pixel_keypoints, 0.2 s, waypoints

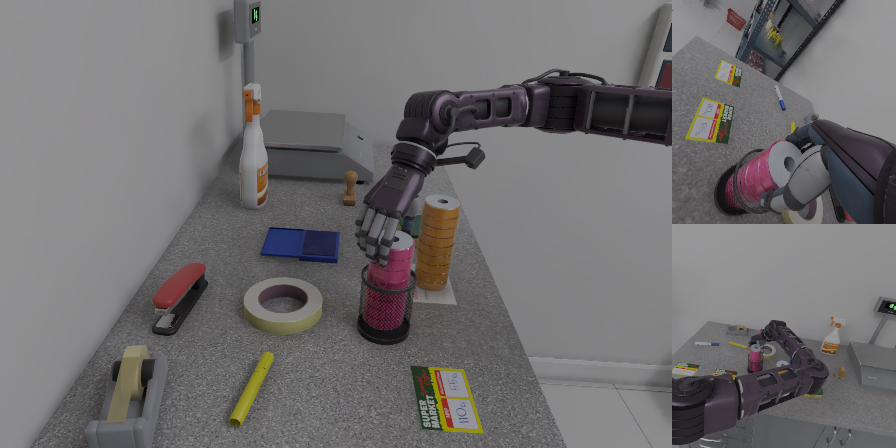R 82 35 742, -6 89 44, -57 33 -75, 57, tips 12 5 105, 18 75 105, 3 75 105, -10 69 102, -24 70 91. Camera 499, 5 -89 -44

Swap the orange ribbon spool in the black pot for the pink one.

R565434509564537501544561517t500519498i499490500m501493500r500498500l500500501
